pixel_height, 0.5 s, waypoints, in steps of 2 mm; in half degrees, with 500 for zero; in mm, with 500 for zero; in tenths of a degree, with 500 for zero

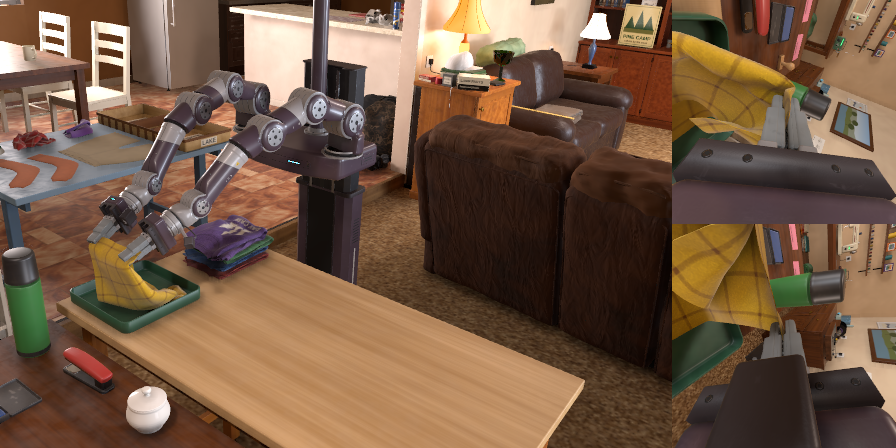R -584 735 1491, -41 43 -81, -26 -90 -35, 6. L -481 739 1412, -66 43 -62, -26 -90 -34, 7. Base. Camera 1711, 2 40 91, 100 -5 0

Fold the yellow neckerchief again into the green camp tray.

R093245482501500499495 L124262480501499499499 B500500500
